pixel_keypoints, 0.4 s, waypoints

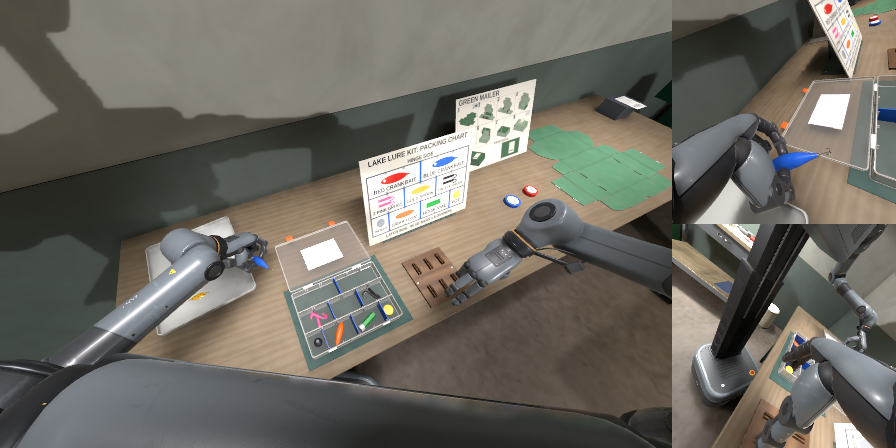R 332 157 594, -5 62 78, -91 29 -29, 96, tips 17 -13 122, 29 105 124, 6 107 125, -13 40 66. L -226 108 704, 23 68 70, -30 73 -61, 6, tips 16 -29 107, 25 -59 108, 6 -45 65, -13 -42 58. Base. Head 6 54. Camera 729, 0 -58 -81

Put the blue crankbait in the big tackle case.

R661557500t500500500i501502499m500500500r500500500 L431524491455564491456555485t501498499i500503499m500500500r500500500 B500500500
